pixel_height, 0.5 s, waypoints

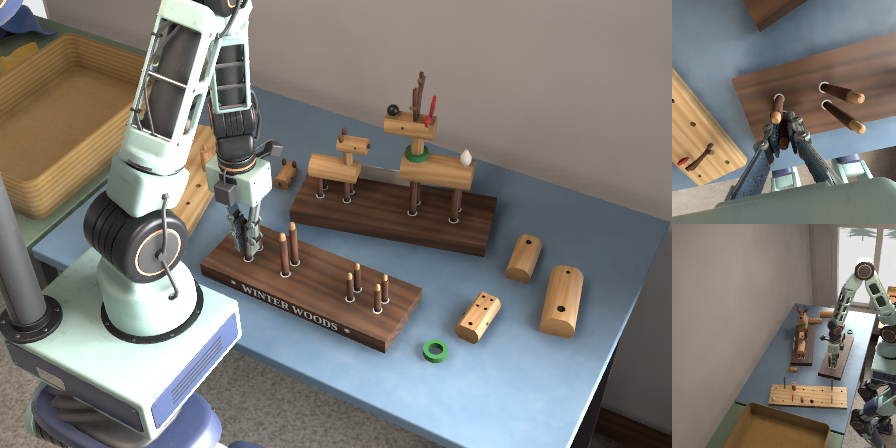R -183 1135 1182, 0 100 0, 87 0 -49, 12. Base. Camera 1208, -1 68 73, 100 2 0

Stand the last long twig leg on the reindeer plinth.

R246241073500501500517 B500500500
